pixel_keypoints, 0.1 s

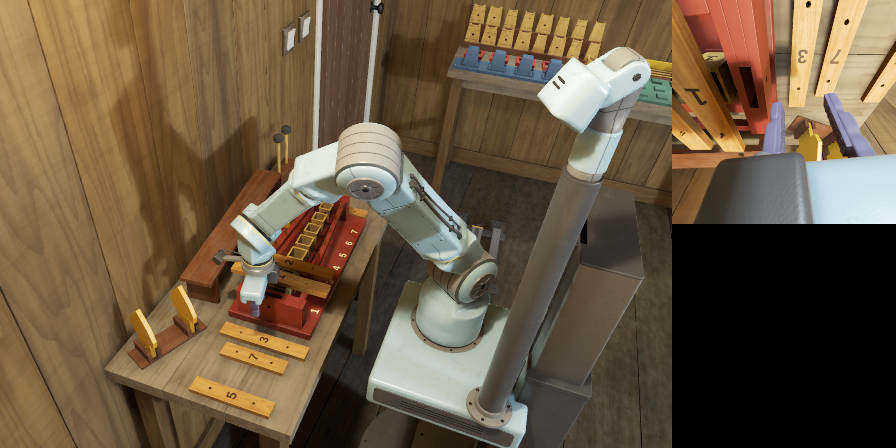R -168 159 1172, -5 78 62, -10 61 -78, 40. Base. Camera 979, 5 -78 -62

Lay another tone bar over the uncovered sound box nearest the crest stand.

R420569517427613515417641517 B500500500
